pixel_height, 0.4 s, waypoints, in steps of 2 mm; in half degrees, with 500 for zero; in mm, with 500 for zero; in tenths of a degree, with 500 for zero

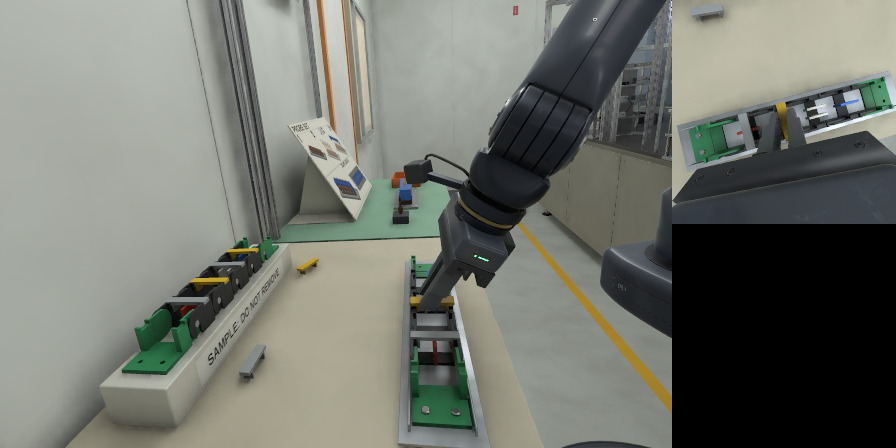R 94 239 432, -42 87 27, 19 -21 96, 12. Base. Camera 1179, -3 30 95, 99 11 0

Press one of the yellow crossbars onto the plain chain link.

R430300466500500500488
